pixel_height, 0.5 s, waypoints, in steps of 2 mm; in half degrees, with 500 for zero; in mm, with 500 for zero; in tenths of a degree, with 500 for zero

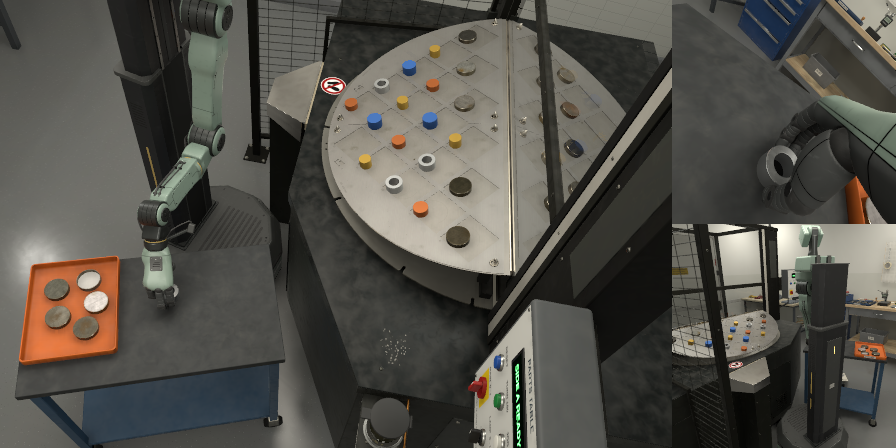R -355 1549 820, 0 100 0, 9 0 -100, 50, tips 20 18 149, 30 88 150, 8 87 150, -13 48 79. Base. Camera 2292, 8 81 58, 100 -9 0

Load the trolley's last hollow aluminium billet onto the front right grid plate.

R168291372500499500480t504543489i498479495m499482494r500500495 B500500500
